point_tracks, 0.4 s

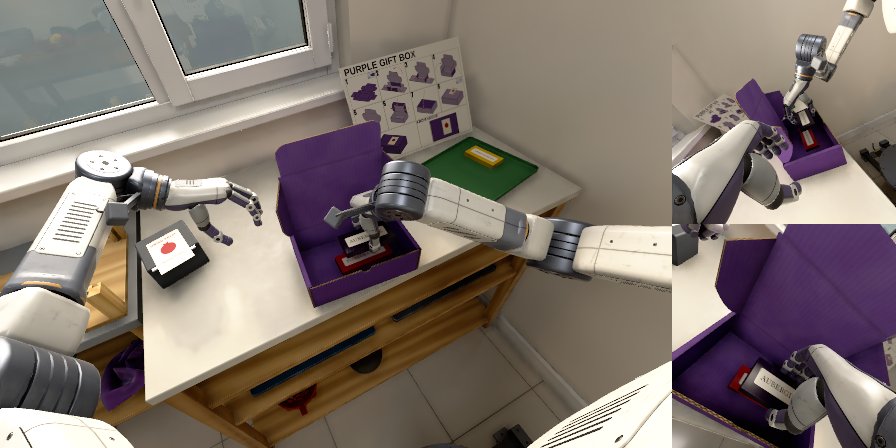R 64 24 648, 10 69 72, -35 -65 67, 49, tips 15 12 124, 21 76 126, 4 76 125, -12 76 121, -27 72 109. L -179 9 580, 45 66 60, -81 59 -4, 50, tips 16 -14 124, 21 -79 125, 4 -79 125, -12 -80 122, -28 -82 109. Base. Camera 1440, -9 -69 -72
0: (363.5, 191.2, 0.561)
1: (372.2, 246.0, 0.624)
2: (358.5, 223.8, 0.671)
3: (0.015, 0.012, 0.124)
4: (0.021, 0.076, 0.126)
5: (0.004, 0.076, 0.125)
6: (-0.012, 0.076, 0.121)
7: (-0.027, 0.072, 0.109)
10: (194.6, 180.7, 0.508)
11: (225.1, 238.9, 0.578)
12: (255.6, 217.2, 0.581)
13: (0.016, -0.014, 0.124)
14: (0.021, -0.079, 0.125)
15: (0.004, -0.079, 0.125)
16: (-0.012, -0.080, 0.122)
17: (-0.028, -0.082, 0.109)
base: (0.000, 0.000, 0.000)

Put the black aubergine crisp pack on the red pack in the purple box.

0: (359.8, 212.4, 0.616)
1: (366.3, 258.5, 0.684)
2: (356.5, 241.4, 0.721)
3: (0.015, 0.027, 0.122)
4: (0.022, 0.068, 0.125)
5: (0.005, 0.072, 0.124)
6: (-0.013, 0.075, 0.122)
10: (195.4, 180.6, 0.509)
11: (225.8, 238.8, 0.579)
12: (256.3, 217.1, 0.582)
14: (0.021, -0.080, 0.125)
16: (-0.013, -0.080, 0.122)
17: (-0.027, -0.082, 0.109)
